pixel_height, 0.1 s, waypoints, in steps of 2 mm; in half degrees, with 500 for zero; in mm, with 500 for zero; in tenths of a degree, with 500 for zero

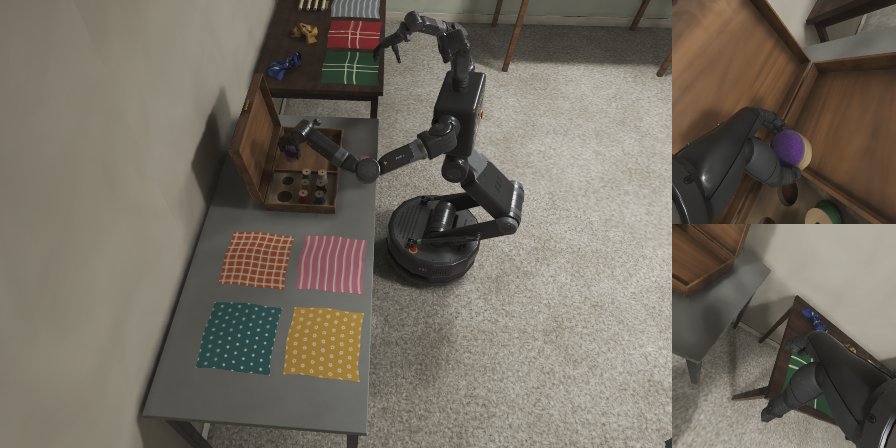R 230 1294 2046, -1 100 -1, -99 0 17, 96, tips 15 -12 123, 21 106 124, 4 106 125, -13 107 122, -28 104 102. L -217 1417 1527, 0 100 1, 74 0 -68, 56, tips 15 -10 124, 24 -82 126, 6 -81 125, -10 -43 56, -22 -42 51. Base. Camera 2336, -1 78 62, 100 2 0

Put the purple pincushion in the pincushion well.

R386059521501501500500 L288161459500500500486t501485499i500508500m500508498r500500500l500500500
